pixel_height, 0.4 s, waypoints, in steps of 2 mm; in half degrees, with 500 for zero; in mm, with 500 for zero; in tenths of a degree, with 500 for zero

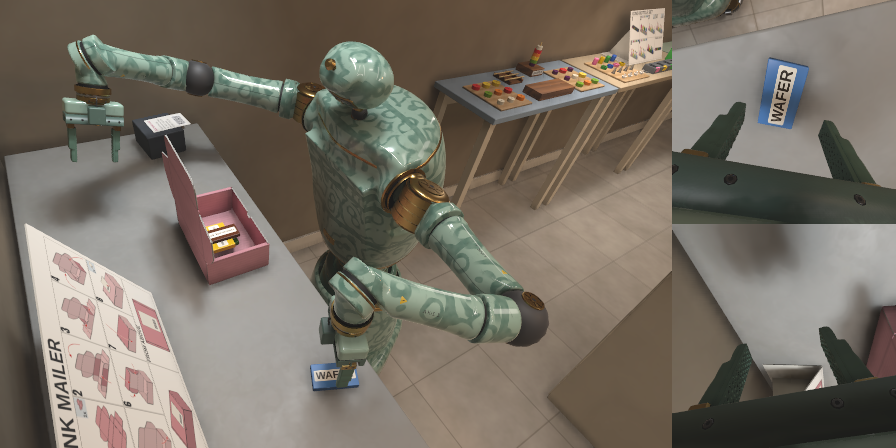R -469 597 808, -4 92 -38, 83 25 51, 70. L 98 699 406, -1 100 0, 14 0 -99, 76. Base. Camera 1636, 9 67 74, 99 -13 0

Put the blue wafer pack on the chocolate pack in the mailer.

R094155519 L335370445500499500496 B500500500
